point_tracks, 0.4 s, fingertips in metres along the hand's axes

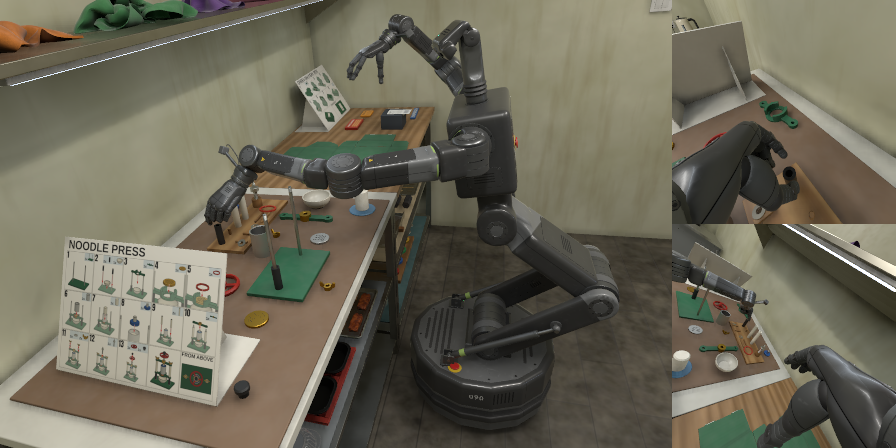R 111 -520 1654, -17 92 37, -89 2 -45, 96, tips 15 -12 123, 21 106 124, 4 106 125, -13 107 122, -28 104 102. L -366 -18 1415, -30 69 66, 53 -45 72, 21, tips 15 -21 124, 15 -72 125, 7 -44 74, -10 -40 66, -21 -39 60. Base. Camera 736, -10 -87 -48
0: (372.7, 42.3, 1.610)
1: (379.9, 79.8, 1.680)
2: (351.9, 75.8, 1.628)
3 thumb: (0.015, -0.012, 0.123)
4 index: (0.021, 0.106, 0.124)
5 middle: (0.004, 0.106, 0.125)
6 ring: (-0.013, 0.107, 0.122)
7 little: (-0.028, 0.104, 0.102)
10: (221.1, 188.3, 1.335)
11: (220.4, 214.2, 1.429)
12: (210.7, 220.2, 1.400)
13 thumb: (0.015, -0.021, 0.124)
14 index: (0.015, -0.072, 0.125)
15 middle: (0.007, -0.044, 0.074)
16 ring: (-0.010, -0.040, 0.066)
17 little: (-0.021, -0.039, 0.060)
base: (0.000, 0.000, 0.000)

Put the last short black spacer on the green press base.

10: (220.9, 188.5, 1.334)
11: (220.2, 214.4, 1.428)
12: (210.5, 220.4, 1.399)
16 ring: (-0.010, -0.040, 0.065)
